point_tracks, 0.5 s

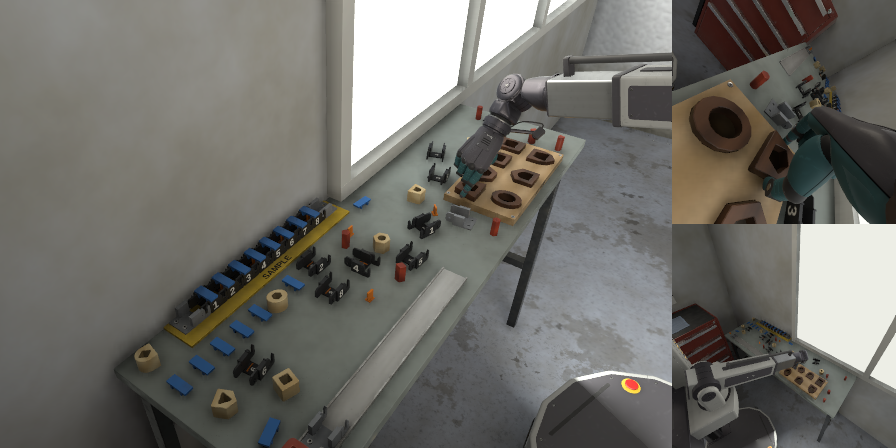R 311 -88 1289, -20 68 70, -56 51 -65, 29, tips 16 11 123, 15 79 123, 7 32 71, -8 29 66, -17 31 57. Base. Camera 761, 0 -79 -62
0: (488.6, 145.0, 1.204)
1: (472.6, 180.3, 1.305)
2: (464.1, 190.2, 1.272)
3: (0.016, 0.011, 0.123)
4: (0.015, 0.079, 0.123)
5: (0.007, 0.032, 0.071)
6: (-0.008, 0.029, 0.066)
7: (-0.017, 0.031, 0.057)
base: (0.000, 0.000, 0.000)

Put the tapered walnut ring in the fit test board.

0: (488.6, 145.2, 1.203)
1: (473.5, 179.4, 1.308)
2: (463.0, 191.7, 1.268)
3: (0.015, 0.004, 0.122)
4: (0.015, 0.086, 0.123)
5: (0.007, 0.034, 0.079)
6: (-0.008, 0.029, 0.072)
7: (-0.017, 0.031, 0.065)
